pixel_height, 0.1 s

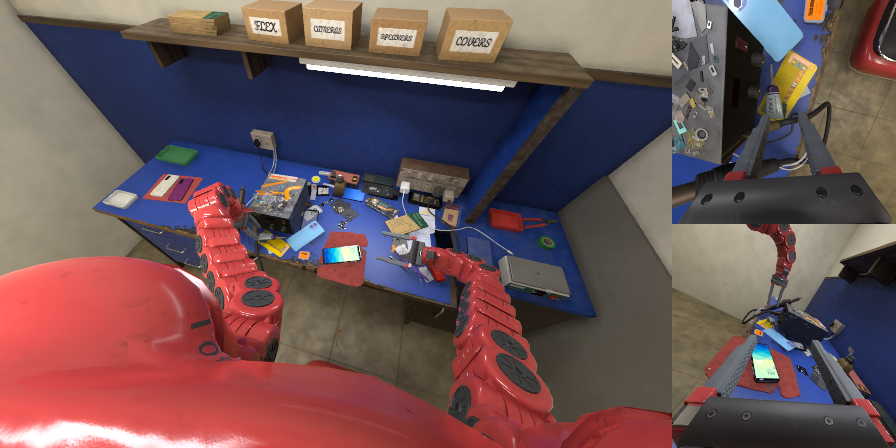R 167 694 412, -95 7 31, 26 -39 88, 80. L -322 753 513, 17 98 13, 3 12 -99, 41. Camera 860, 0 81 59, 100 0 0

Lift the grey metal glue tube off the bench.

R380248141500500500500 L256231107500500500500
